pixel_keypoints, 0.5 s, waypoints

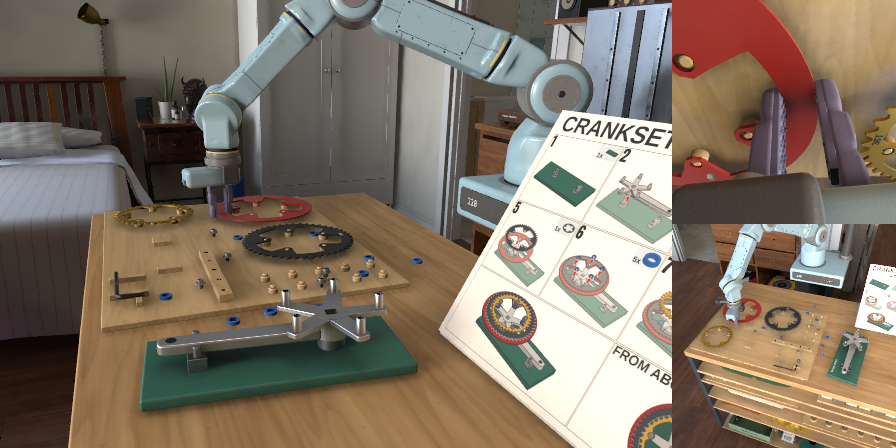R -222 -30 1133, -1 96 28, -86 13 -49, 19. Base. Camera 1156, 1 -96 -29

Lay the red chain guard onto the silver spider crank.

R385363491393453487384455495 B500500500
